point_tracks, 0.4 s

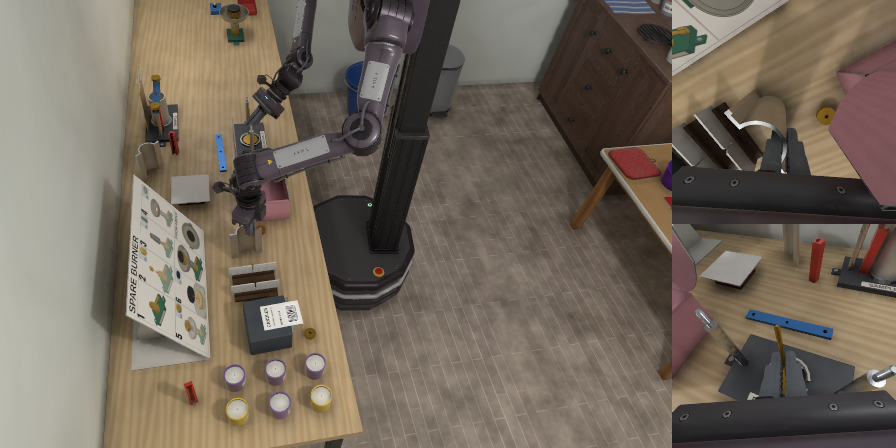R -292 -339 1830, -67 72 18, -58 -66 48, 3. L -245 17 1537, -9 64 77, 38 -69 62, 5. Base. Camera 2105, 9 -63 -77
0: (272.1, 96.5, 1.808)
1: (250.9, 125.3, 1.824)
2: (247.5, 121.4, 1.836)
10: (247.8, 200.9, 1.445)
11: (251.5, 225.9, 1.544)
12: (247.3, 231.9, 1.529)
base: (0.000, 0.000, 0.000)

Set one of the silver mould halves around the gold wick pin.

0: (272.2, 96.6, 1.808)
1: (252.4, 127.1, 1.819)
2: (246.0, 119.8, 1.840)
10: (247.9, 201.0, 1.445)
11: (251.1, 226.5, 1.543)
12: (247.7, 231.4, 1.531)
